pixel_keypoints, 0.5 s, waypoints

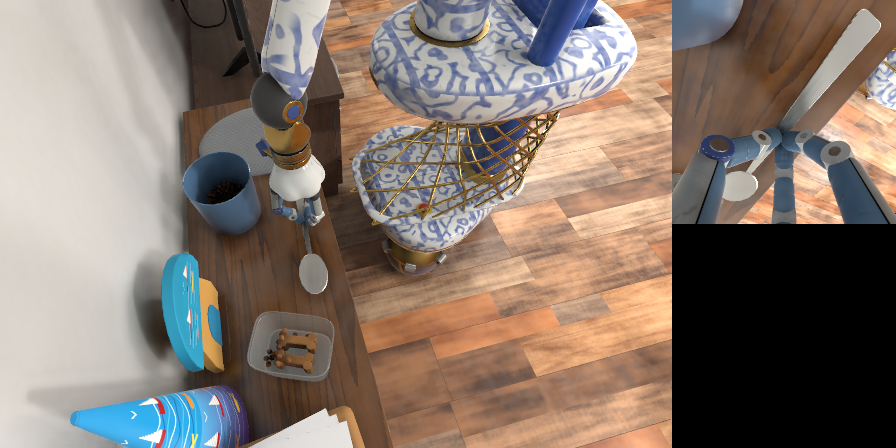R -56 -15 693, 8 59 80, 97 -23 8, 0, tips 0 -12 145, 3 4 146, -6 4 146. Camera 633, -4 -51 -86

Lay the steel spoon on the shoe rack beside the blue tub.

R462434539457504531486493535t500526482i468479466m533481467
